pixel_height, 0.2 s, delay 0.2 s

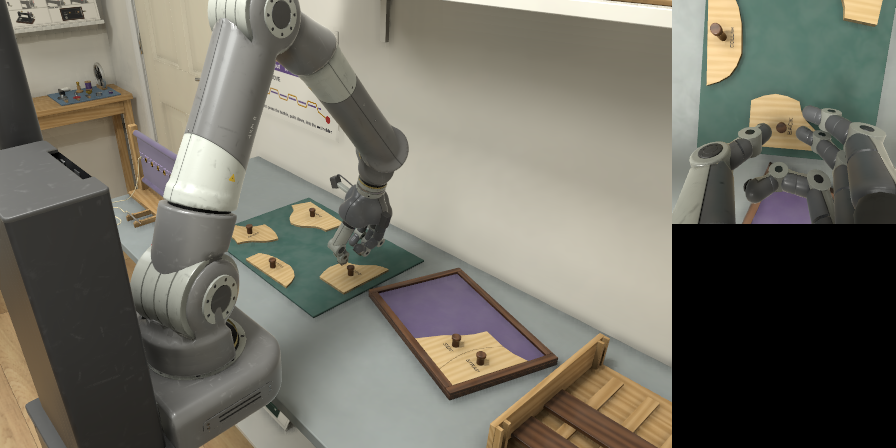R 31 660 1084, -19 96 21, 73 0 68, 32, tips 0 -29 176, 30 33 178, 0 27 178, -30 -25 119. Camera 733, -1 48 88, 100 1 0

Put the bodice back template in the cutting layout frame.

R351253066500488500499t500499500i500500500m500500500r500500499
